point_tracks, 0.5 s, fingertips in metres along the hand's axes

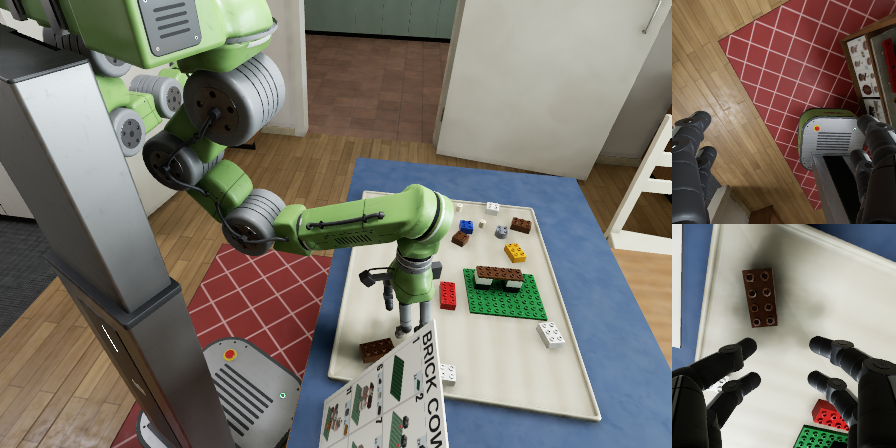R 129 177 782, 0 76 65, -19 -64 74, 47, tips 18 -32 147, 18 31 146, -18 31 147, -18 -31 147. L -356 -359 1316, -1 76 65, 81 39 -44, 126, tips 18 74 147, 18 -74 147, -18 -74 147, -18 74 147. Base. Camera 1580, 1 -76 -65
0: (410.1, 272.8, 0.704)
1: (408.3, 330.0, 0.757)
2: (397.3, 301.8, 0.807)
3 thumb: (0.018, -0.032, 0.147)
4 index: (0.018, 0.031, 0.146)
5 middle: (-0.018, 0.031, 0.147)
6 ring: (-0.018, -0.031, 0.147)
10: (217.8, 74.0, 1.238)
11: (240.2, 117.5, 1.283)
12: (209.0, 105.3, 1.348)
13 thumb: (0.018, 0.074, 0.147)
14 index: (0.018, -0.074, 0.147)
15 middle: (-0.018, -0.074, 0.147)
16 ring: (-0.018, 0.074, 0.147)
base: (0.000, 0.000, 0.000)

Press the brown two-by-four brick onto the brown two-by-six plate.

0: (386.3, 296.4, 0.694)
1: (386.6, 352.8, 0.747)
2: (374.8, 323.2, 0.796)
3 thumb: (0.018, -0.031, 0.147)
4 index: (0.018, 0.032, 0.147)
6 ring: (-0.018, -0.032, 0.147)
10: (217.7, 74.0, 1.238)
11: (240.2, 117.5, 1.283)
12: (209.0, 105.3, 1.348)
